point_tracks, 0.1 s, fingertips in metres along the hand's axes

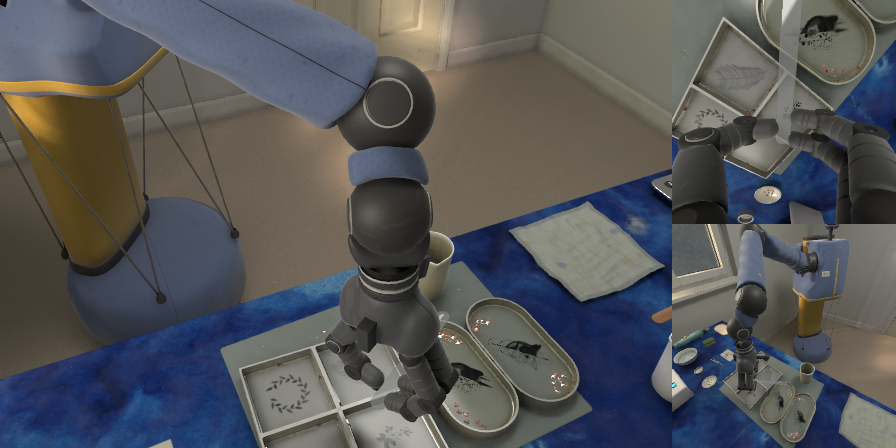R 61 197 705, 5 78 62, 82 33 -48, 12, tips 0 -18 159, 15 16 160, -15 16 160. Camera 1496, 0 -74 -67
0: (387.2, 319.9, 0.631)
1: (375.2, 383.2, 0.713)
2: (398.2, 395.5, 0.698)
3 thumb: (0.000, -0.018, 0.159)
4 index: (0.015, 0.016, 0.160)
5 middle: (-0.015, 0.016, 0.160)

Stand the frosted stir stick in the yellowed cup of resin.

0: (390.8, 279.0, 0.627)
1: (385.8, 358.6, 0.696)
2: (401.6, 363.8, 0.687)
3 thumb: (0.000, -0.015, 0.156)
4 index: (0.015, 0.013, 0.159)
5 middle: (-0.015, 0.013, 0.159)
